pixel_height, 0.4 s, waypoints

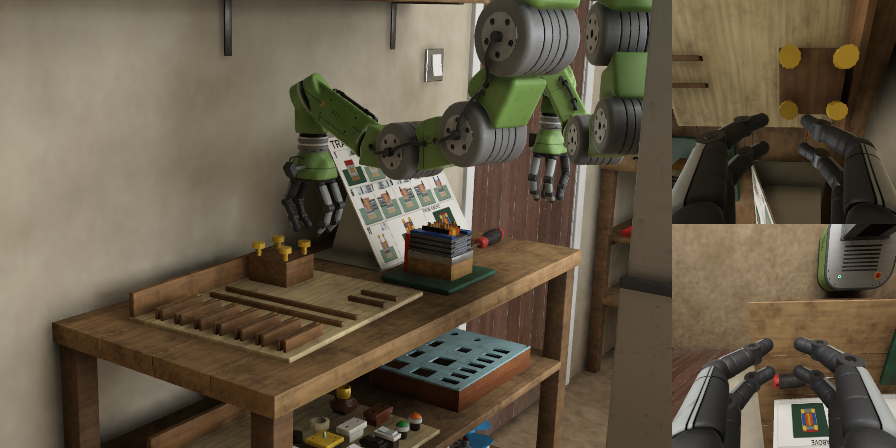R 488 401 2097, 0 100 0, -59 0 -81, 22, tips 18 -19 147, 18 19 147, -18 19 147, -18 -19 146. L -37 422 1828, 2 100 -1, -83 2 56, 35, tips 19 26 146, 18 -25 146, -18 -25 147, -18 25 146. Base. Camera 536, 0 22 97, 100 -2 0

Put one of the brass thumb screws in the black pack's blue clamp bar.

R547193135500500500501t500499500i500500500m500500500r500500501 L309225112500505501501t500501500i500500500m500499500r500501500 B500500500
